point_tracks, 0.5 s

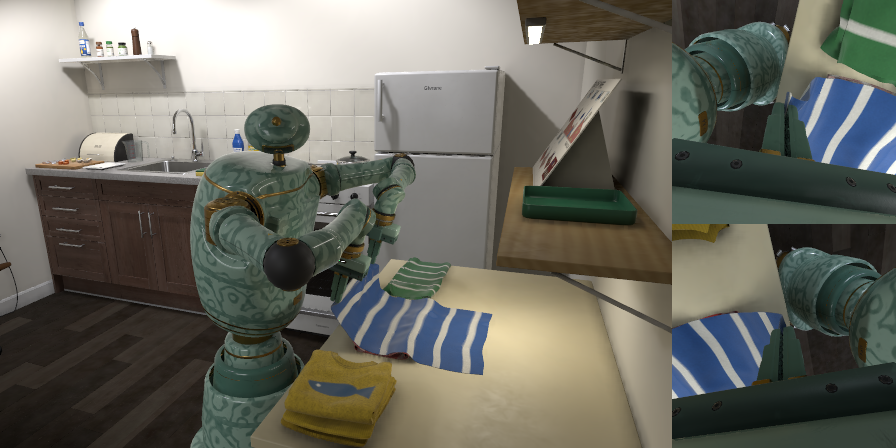R 1 177 1195, -21 91 35, -91 -32 27, 2. L 105 104 1447, -21 92 34, 91 31 -27, 2. Base. Camera 1392, -2 -96 -27
0: (346.5, 251.8, 1.153)
1: (339.6, 296.9, 1.192)
2: (331.6, 293.7, 1.198)
10: (380.3, 220.8, 1.405)
11: (374.0, 259.1, 1.444)
12: (366.9, 256.6, 1.450)
base: (0.000, 0.000, 0.000)

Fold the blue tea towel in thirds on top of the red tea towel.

0: (376.0, 250.9, 1.126)
1: (364.0, 295.9, 1.167)
2: (356.5, 292.4, 1.172)
10: (405.1, 219.5, 1.379)
11: (394.7, 257.4, 1.421)
12: (388.1, 254.6, 1.426)
